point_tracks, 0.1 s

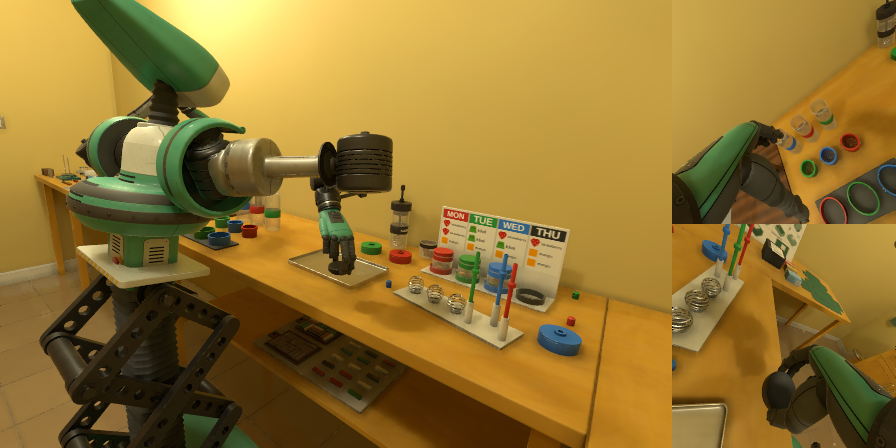R 12 102 861, -5 97 25, 35 25 -90, 52, tips 15 12 124, 25 78 126, 6 79 125, -10 42 57, -21 41 52. L -478 -290 1288, -5 97 25, -65 16 -75, 96, tips 15 12 123, 21 -106 124, 4 -106 125, -13 -107 122, -28 -104 102. Base. Camera 408, 5 -97 -25
0: (342.0, 217.1, 0.831)
1: (334.7, 259.0, 0.893)
2: (345.0, 269.2, 0.829)
3: (0.015, 0.012, 0.124)
4: (0.025, 0.078, 0.126)
5: (0.006, 0.079, 0.125)
6: (-0.010, 0.042, 0.057)
7: (-0.021, 0.041, 0.052)
10: (205.2, 111.5, 1.258)
11: (191.9, 145.2, 1.245)
12: (220.6, 145.3, 1.331)
13: (0.015, 0.012, 0.123)
14: (0.021, -0.106, 0.124)
15: (0.004, -0.106, 0.125)
16: (-0.013, -0.107, 0.122)
17: (-0.028, -0.104, 0.102)
base: (0.000, 0.000, 0.000)

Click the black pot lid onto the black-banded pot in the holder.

0: (342.0, 217.1, 0.831)
1: (335.6, 260.0, 0.887)
2: (343.8, 268.0, 0.836)
3: (0.019, 0.048, 0.115)
4: (0.022, 0.060, 0.122)
5: (0.006, 0.062, 0.121)
6: (-0.010, 0.042, 0.056)
7: (-0.021, 0.041, 0.051)
10: (205.1, 111.5, 1.258)
11: (191.8, 145.2, 1.245)
12: (220.6, 145.3, 1.331)
base: (0.002, -0.005, 0.000)
